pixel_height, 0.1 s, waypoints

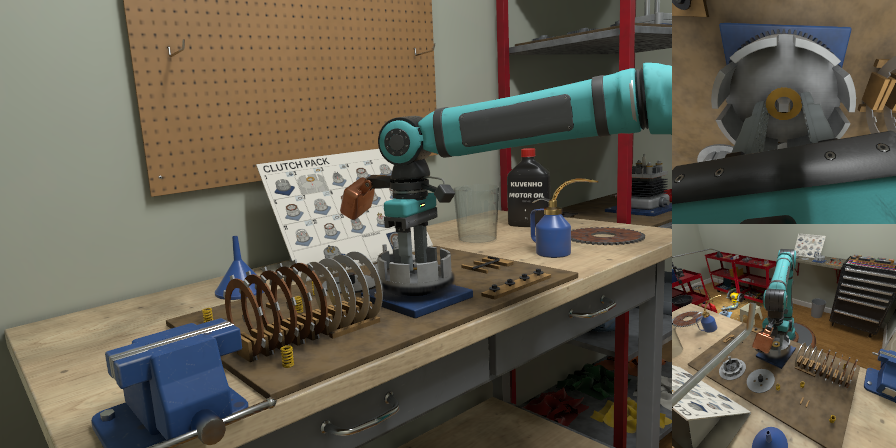R 124 275 1016, 0 100 0, -63 0 -77, 38. Camera 361, -1 19 98, 100 8 0

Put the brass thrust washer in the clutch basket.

R413261084499481501492
